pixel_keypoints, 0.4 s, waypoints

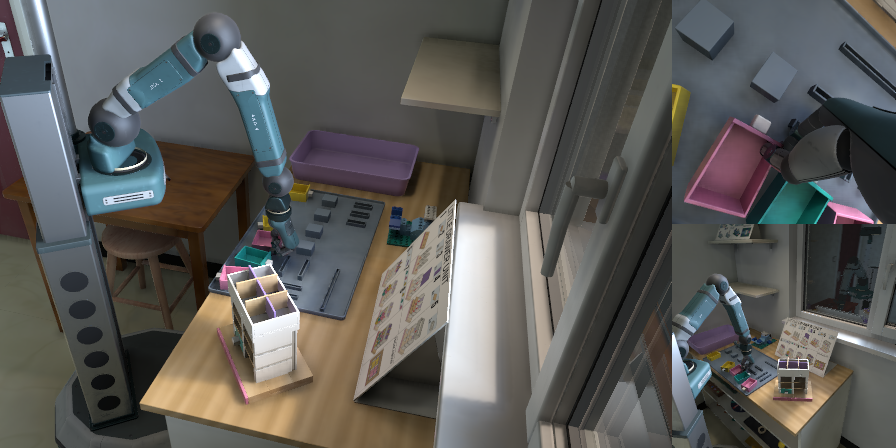R -175 72 1509, -58 51 63, 71 70 10, 0, tips 35 52 118, 20 49 122, 6 41 64. Base. Camera 948, 5 -82 -56

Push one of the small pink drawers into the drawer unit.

R458505500432535500437542500t489503501i500499499m500501500 B500500500
